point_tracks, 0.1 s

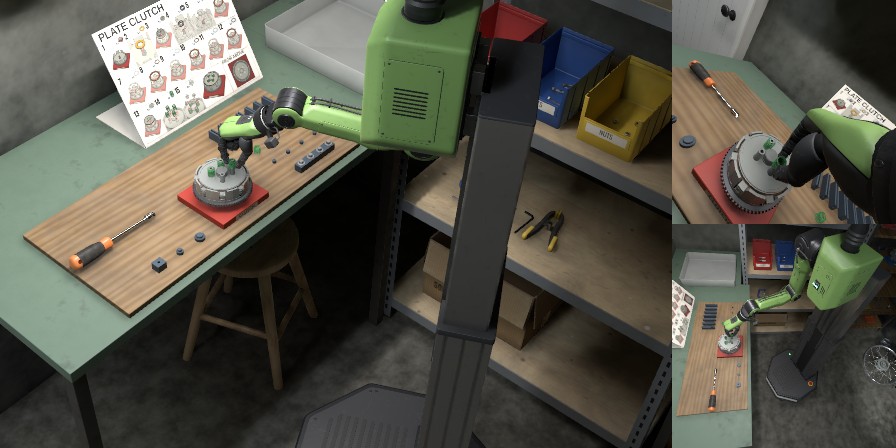R -233 -142 2083, -19 66 72, -92 -38 11, 5, tips 15 31 125, 16 57 126, 7 45 64, -10 42 58. Base. Camera 2317, 4 -73 -69
0: (236.8, 119.4, 1.996)
1: (235.8, 161.4, 2.081)
2: (225.8, 157.3, 2.084)
3: (0.015, 0.031, 0.125)
4: (0.016, 0.057, 0.126)
5: (0.007, 0.045, 0.064)
6: (-0.010, 0.042, 0.058)
base: (0.000, 0.000, 0.000)

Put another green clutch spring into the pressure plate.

0: (234.3, 119.0, 1.997)
1: (234.2, 161.4, 2.082)
2: (226.2, 158.2, 2.085)
3: (0.017, 0.040, 0.123)
4: (0.017, 0.048, 0.124)
